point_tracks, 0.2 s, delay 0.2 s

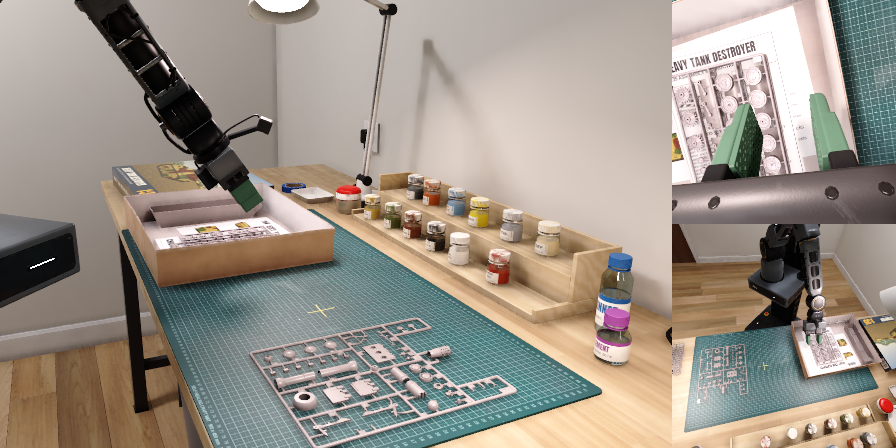R -160 -48 1107, 50 74 46, 38 30 -88, 41. Camera 400, 1 -96 -29
0: (207.0, 143.3, 1.052)
1: (242.3, 191.9, 1.134)
2: (250.7, 200.7, 1.080)

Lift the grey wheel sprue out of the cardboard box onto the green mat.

0: (192.4, 140.7, 1.139)
1: (225.1, 186.2, 1.222)
2: (233.3, 193.6, 1.169)
